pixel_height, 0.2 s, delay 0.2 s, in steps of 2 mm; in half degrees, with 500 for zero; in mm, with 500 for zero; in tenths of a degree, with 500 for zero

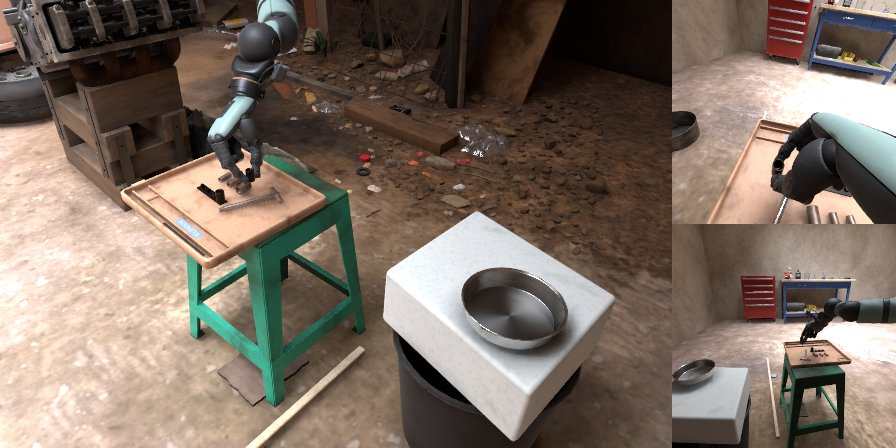R -160 510 841, 30 90 -31, -80 7 -59, 4, tips 15 31 124, 21 57 125, 5 44 66, -12 42 59, -27 39 53. Base. Camera 996, 0 59 80, 100 0 0

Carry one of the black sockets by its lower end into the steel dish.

R292189242502489495496t502506499i499495498m500500501r500500499l500500500 B500500500
